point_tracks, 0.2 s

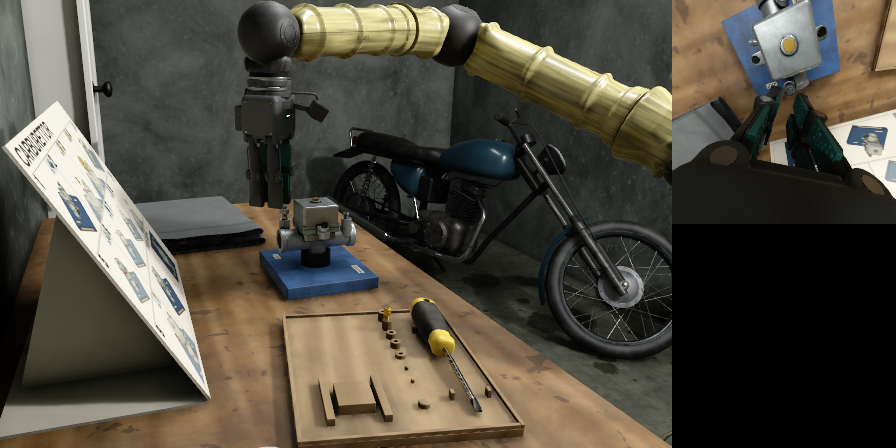R -100 -46 905, -2 96 28, -28 26 -92, 19. Camera 1164, 1 -96 -28
0: (268.4, 112.2, 0.871)
1: (274.0, 189.6, 0.923)
2: (264.1, 195.2, 0.887)

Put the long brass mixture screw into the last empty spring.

0: (278.0, 101.2, 0.850)
1: (284.7, 181.2, 0.901)
2: (271.8, 186.2, 0.867)
